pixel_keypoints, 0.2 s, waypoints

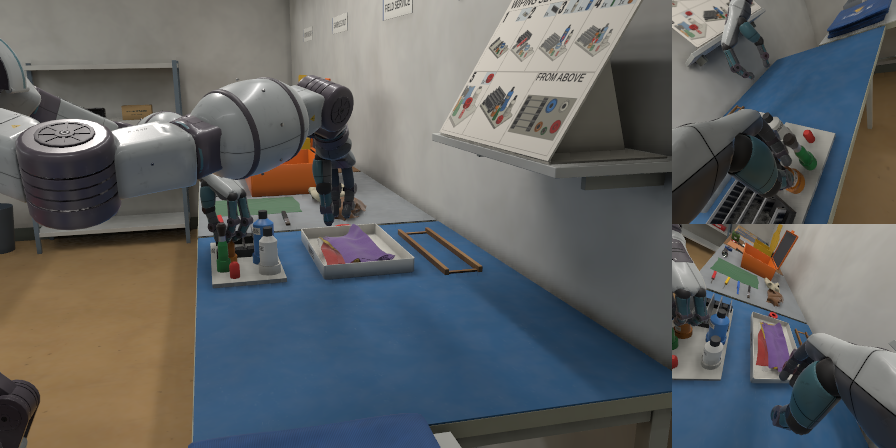R -4 -24 1235, 1 97 25, 31 -24 92, 44, tips 21 26 153, 30 90 154, 5 90 154. L -257 24 1421, 0 97 24, -90 -10 42, 10, tips 22 -43 154, 30 -70 153, 6 -76 155. Base. Camera 455, -2 -97 -25

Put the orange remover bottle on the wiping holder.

R496392500492487498503475502t500500500i500500500 L386438501382514502395516500t500501500i500499500m500499500 B501501500
